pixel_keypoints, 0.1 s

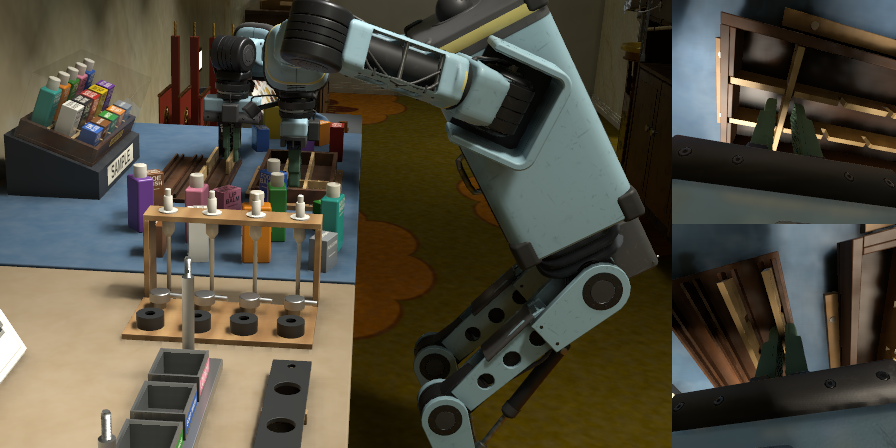R -214 -140 1973, -5 95 31, 100 6 -2, 5. L -79 -86 1816, -4 95 31, 3 -31 95, 18. Base. Camera 525, 4 -95 -31

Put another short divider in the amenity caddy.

R400294496395381497404382496 L453319497451408498452417495 B500500500
